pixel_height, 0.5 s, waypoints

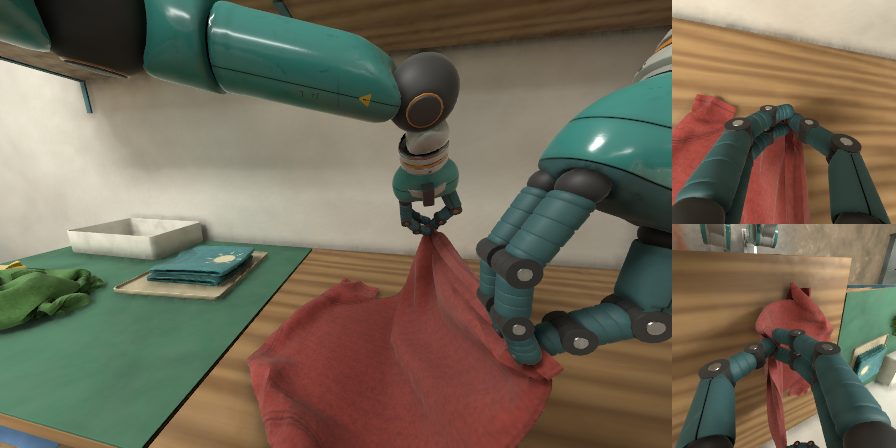R 115 101 125, -41 91 8, -89 -42 17, 0, tips 0 -17 143, 12 -5 144, -12 -6 144. L 165 101 397, 33 74 58, 94 -21 -26, 0, tips 0 13 145, 12 2 145, -12 0 146. Base. Head 18 14. Camera 287, 0 25 97, 100 0 0

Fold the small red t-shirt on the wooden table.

R413313186500491501500t500520491i500485491m500486491 L378221186499489500500t500475486i500517489m500519489 B506471454
